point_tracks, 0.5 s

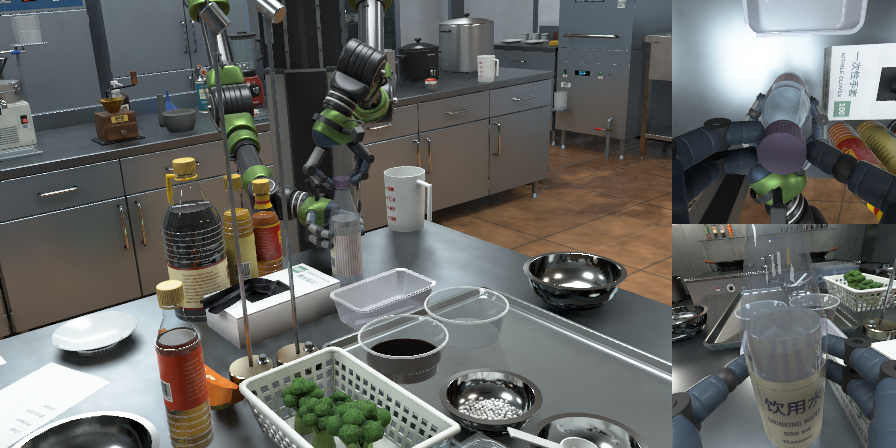R 18 20 1392, 49 40 -78, -87 20 -44, 52, tips 0 -32 144, 12 37 146, -12 37 146. L 11 -71 1355, 11 93 34, -87 26 -42, 31, tips 0 24 128, 12 -22 130, -12 -26 131. Camera 584, -6 -94 -32
0: (315.9, 209.9, 1.485)
1: (359.8, 229.5, 1.408)
2: (328.0, 237.2, 1.376)
3: (0.000, -0.032, 0.144)
4: (0.012, 0.037, 0.146)
5: (-0.012, 0.037, 0.146)
10: (333.9, 125.1, 1.314)
11: (329.2, 189.3, 1.344)
12: (351.9, 183.1, 1.366)
13: (0.000, 0.024, 0.128)
14: (0.012, -0.022, 0.130)
15: (-0.012, -0.026, 0.131)

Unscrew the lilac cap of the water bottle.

0: (316.0, 211.8, 1.488)
1: (356.3, 232.9, 1.408)
2: (331.0, 239.1, 1.383)
3: (0.000, 0.003, 0.130)
4: (0.012, 0.002, 0.135)
5: (-0.012, 0.003, 0.135)
10: (333.8, 123.2, 1.317)
11: (325.1, 186.1, 1.358)
12: (357.2, 183.0, 1.352)
13: (0.000, 0.030, 0.130)
14: (0.012, -0.029, 0.131)
15: (-0.012, -0.029, 0.131)
